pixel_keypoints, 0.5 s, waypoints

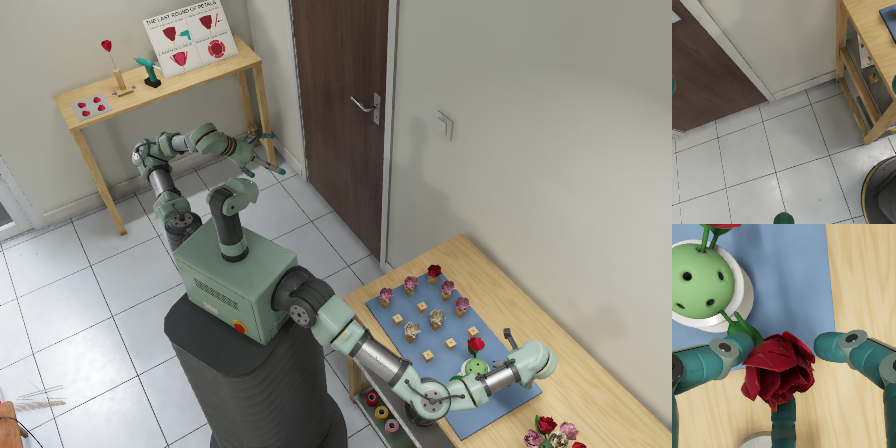R 503 407 1636, 6 32 94, 99 8 -9, 46, tips 0 -31 147, 27 16 147, -27 15 146. L -216 -200 1832, 65 18 74, 59 49 -65, 142, tips 0 82 147, 71 -41 147, -71 -41 147. Base. Camera 1708, -4 -67 -74

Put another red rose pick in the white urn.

R685712501664716500684720501t500501500i498499499m502499499 L402389500445421500419389500 B500500500
